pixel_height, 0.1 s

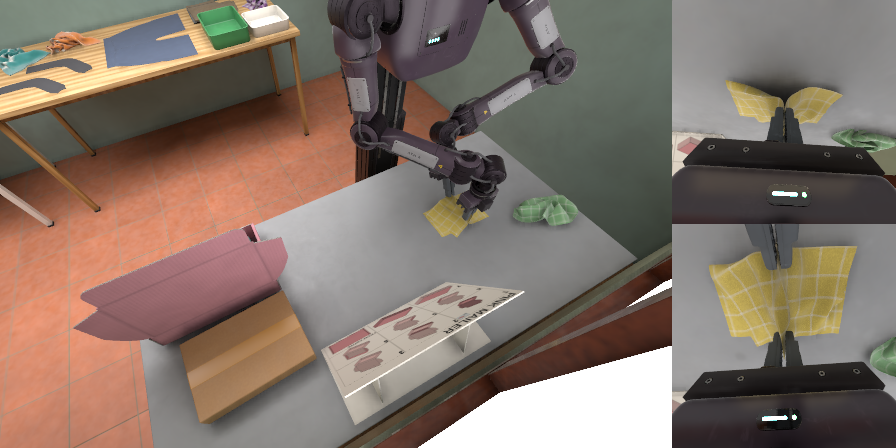R 398 837 592, 0 100 -1, 89 0 46, 5. L 355 825 682, 23 87 -43, 88 0 47, 2. Base. Camera 885, -4 83 56, 100 4 0

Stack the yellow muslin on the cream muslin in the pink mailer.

R469210076500501500495 L451187083500501500498
